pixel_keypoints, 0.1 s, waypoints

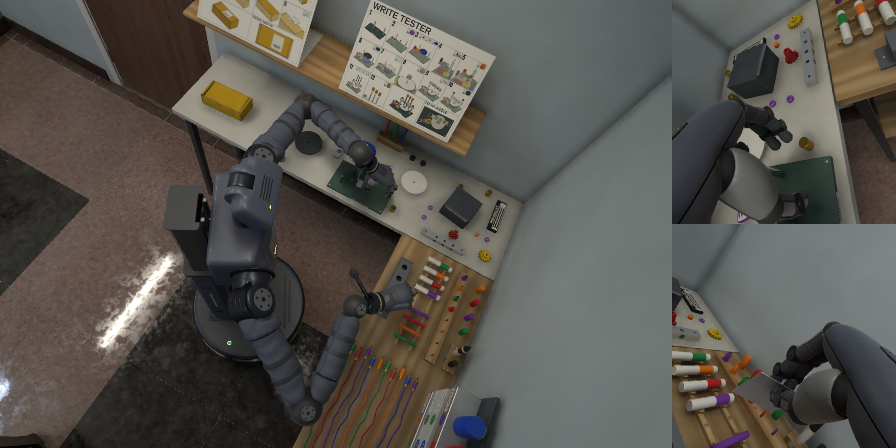R 227 226 1391, 45 21 87, 85 -41 -34, 0, tips 15 42 124, 24 52 125, 5 54 125, -10 43 56, -22 42 51. L 156 -120 1582, -12 41 90, -98 -18 -5, 52, tips 15 -14 124, 24 -80 126, 6 -80 125, -10 -40 66, -21 -39 60. Base. Camera 2324, 12 -41 -90

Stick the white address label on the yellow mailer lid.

R557598500566603500571600500t502510495i498493497m500495497r500500500l501500500 L548425500533447500550453500t500500500i500500500m500500500r500500500l500500500 B488501429
